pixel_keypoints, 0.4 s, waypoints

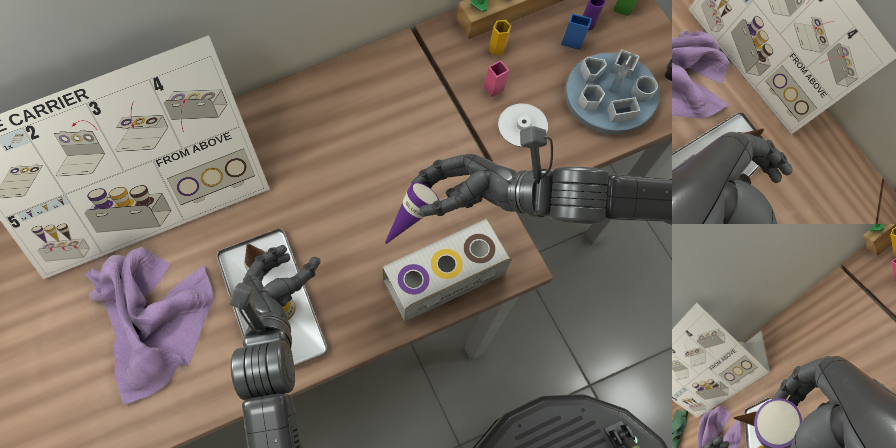R 132 -41 1053, -89 37 26, -4 -63 78, 43, tips 15 16 124, 23 75 126, 6 74 126, -10 43 56, -22 41 51. L -61 56 1107, 60 -56 58, 75 14 -64, 51, tips 15 -14 125, 24 -79 125, 7 -80 126, -10 -40 66, -21 -39 60. Base. Camera 2067, -7 -36 -93

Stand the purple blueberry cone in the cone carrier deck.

R651444461588525509583484488t501513498i499493499m500494499r500500500l500500500 L398655500458612538417594520t500500500i500500500m500500500r500500500l500500500 B500500500
